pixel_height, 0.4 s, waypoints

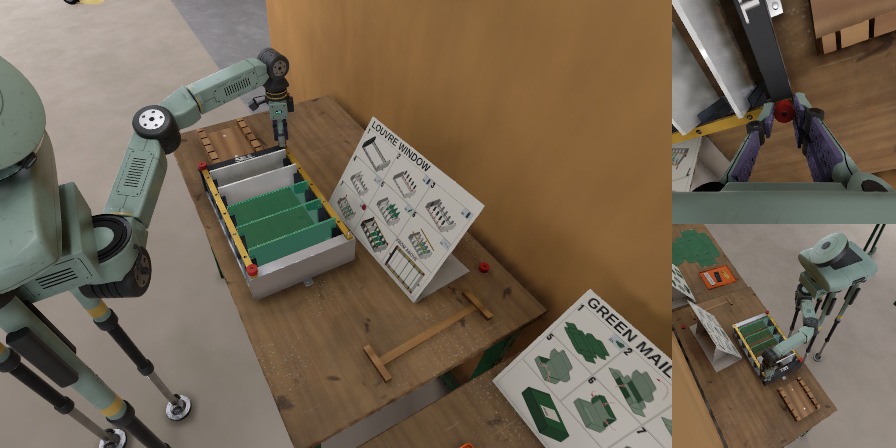R -173 750 1095, 0 100 1, -17 -1 99, 24. Base. Camera 871, 0 72 69, 100 0 0

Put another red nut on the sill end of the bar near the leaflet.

R281139116500500500477 B500500500
